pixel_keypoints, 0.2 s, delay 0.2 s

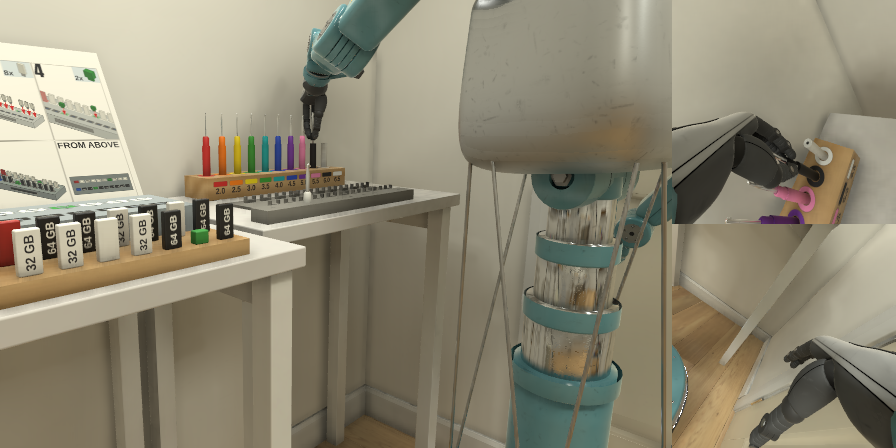R 524 182 1166, -3 98 20, -61 -17 78, 96, tips 15 -12 123, 21 106 124, 4 106 125. L -55 -225 1293, -3 98 22, 36 21 -91, 5, tips 15 -38 124, 24 -56 124, 7 -58 125. Base. Camera 962, 2 -98 -19

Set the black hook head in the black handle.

Rt500500500i500500500 L478293501478368498474367504t500502500i500498500m500498500 B500500500
